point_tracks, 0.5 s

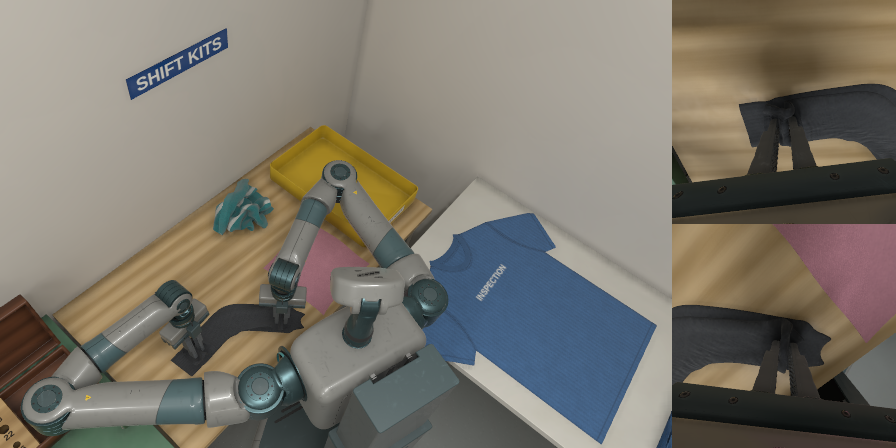R -165 286 1563, -12 59 80, 99 7 9, 15. L -397 358 1475, 2 68 74, 56 -62 55, 16. Base. Camera 2253, 11 -59 -80
0: (281.6, 298.9, 1.468)
1: (274.5, 317.4, 1.562)
2: (286.2, 318.0, 1.565)
10: (185.7, 326.5, 1.386)
11: (199.9, 344.1, 1.485)
12: (190.9, 353.6, 1.465)
base: (0.000, 0.000, 0.000)

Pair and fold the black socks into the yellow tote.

0: (288.2, 299.0, 1.468)
1: (275.1, 317.2, 1.561)
2: (297.9, 318.5, 1.567)
10: (180.2, 331.6, 1.376)
11: (199.0, 345.0, 1.483)
12: (181.8, 363.3, 1.445)
